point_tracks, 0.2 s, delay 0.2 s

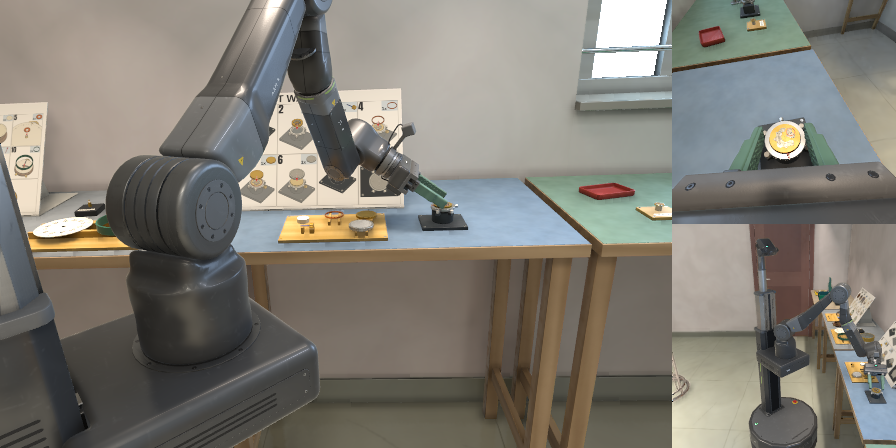R 228 -57 1077, 83 55 6, -17 36 -92, 49. Base. Camera 403, -4 -93 -36
0: (393.9, 166.5, 1.070)
1: (438.9, 192.2, 1.109)
2: (439.8, 201.9, 1.046)
base: (0.000, 0.000, 0.000)

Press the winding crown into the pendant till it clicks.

0: (372.1, 157.9, 1.054)
1: (418.3, 185.2, 1.085)
2: (418.5, 191.8, 1.041)
